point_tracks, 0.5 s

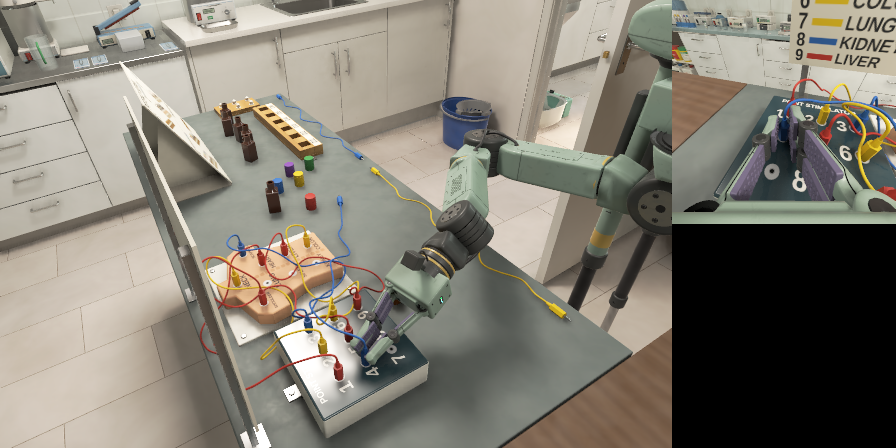R 49 181 637, -65 71 -27, -70 -42 58, 12. Base. Camera 611, -7 -79 -60
0: (417.2, 285.0, 0.669)
1: (376.6, 352.7, 0.627)
2: (360.3, 339.9, 0.646)
base: (0.000, 0.000, 0.000)

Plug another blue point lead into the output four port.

0: (417.0, 285.7, 0.671)
1: (378.6, 354.8, 0.626)
2: (357.4, 338.0, 0.650)
